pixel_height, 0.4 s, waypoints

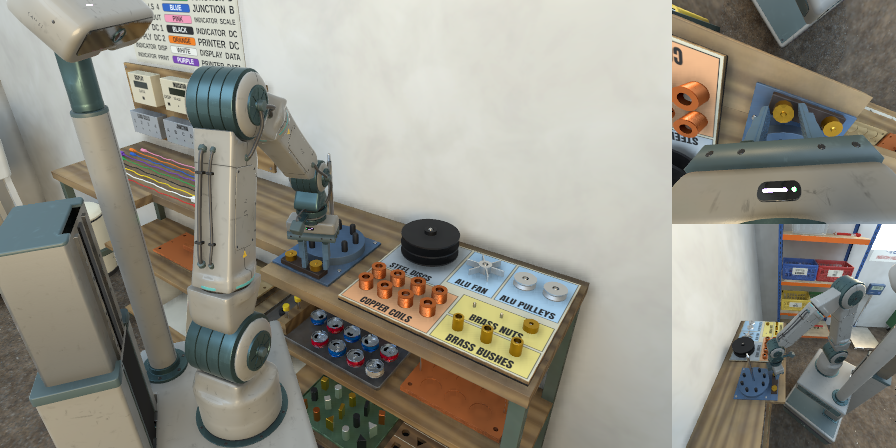R -72 628 932, 0 100 1, -98 0 22, 40. Base. Camera 668, -2 49 87, 100 4 0

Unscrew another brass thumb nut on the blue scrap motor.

R315262040500604501500 B500500500
